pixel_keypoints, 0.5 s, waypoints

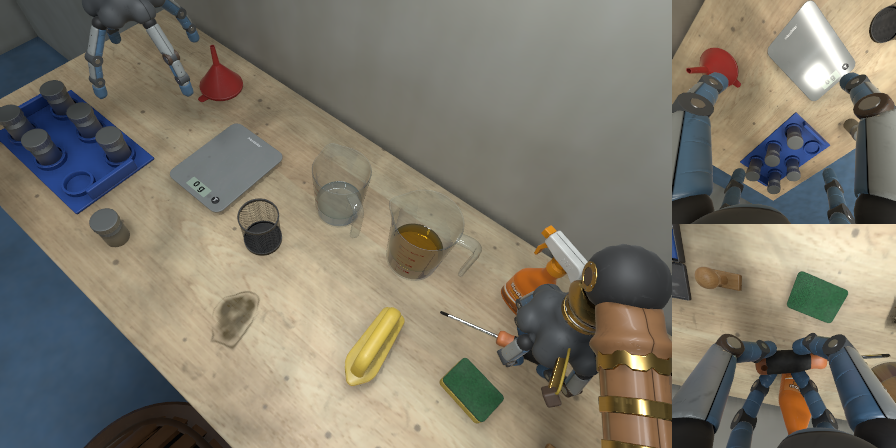R 331 212 710, 4 53 85, -27 -81 52, 39, tips 0 -28 178, 31 0 178, -1 30 178, -29 1 179. L -366 -319 839, -5 51 86, 77 57 -29, 195, tips 0 110 179, 110 0 179, 0 -110 179, -110 0 179. Camera 823, 4 -50 -86

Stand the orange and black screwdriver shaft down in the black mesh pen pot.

R606518440632605414618573420t500520490i469503483m502469483r530497482 L291169501350295501280219501
